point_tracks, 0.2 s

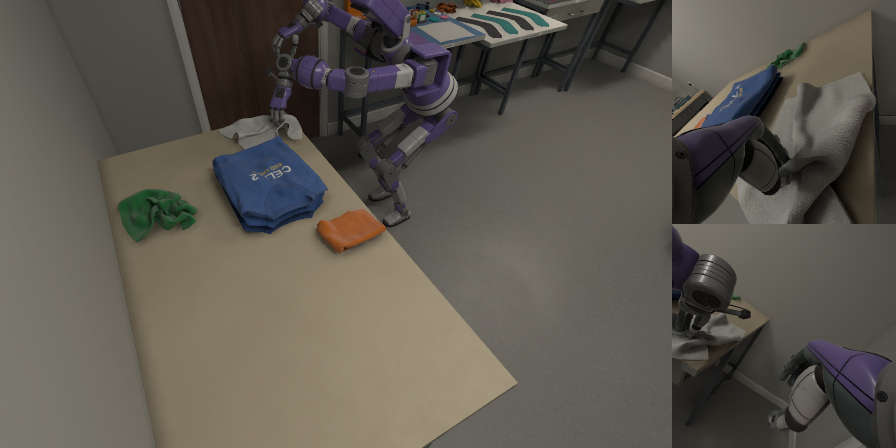R -225 -746 1697, -24 75 61, -84 15 -52, 46, tips 15 17 124, 21 77 126, 4 78 126, -13 78 122. L -237 -422 1589, -2 70 72, 26 -69 68, 3, tips 13 -40 122, 21 -58 125, 4 -58 125, -13 -53 122. Base. Camera 1697, 2 -69 -73
0: (288.7, 24.7, 1.624)
1: (290.8, 54.4, 1.714)
2: (277.1, 53.2, 1.680)
3: (0.015, 0.017, 0.124)
4: (0.021, 0.077, 0.126)
5: (0.004, 0.078, 0.126)
6: (-0.013, 0.078, 0.122)
10: (274.9, 93.3, 1.503)
11: (278.6, 119.2, 1.596)
12: (276.6, 122.0, 1.581)
13: (0.013, -0.040, 0.122)
14: (0.021, -0.058, 0.125)
15: (0.004, -0.058, 0.125)
16: (-0.013, -0.053, 0.122)
base: (0.000, 0.000, 0.000)

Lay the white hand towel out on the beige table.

0: (288.5, 24.7, 1.624)
1: (290.7, 54.4, 1.715)
2: (277.0, 53.2, 1.680)
3: (0.015, 0.016, 0.124)
4: (0.021, 0.078, 0.126)
5: (0.004, 0.078, 0.125)
10: (274.8, 93.4, 1.503)
11: (278.4, 119.5, 1.596)
12: (276.7, 122.0, 1.582)
13: (0.016, -0.051, 0.118)
14: (0.020, -0.050, 0.122)
15: (0.004, -0.054, 0.123)
base: (-0.005, -0.003, 0.003)
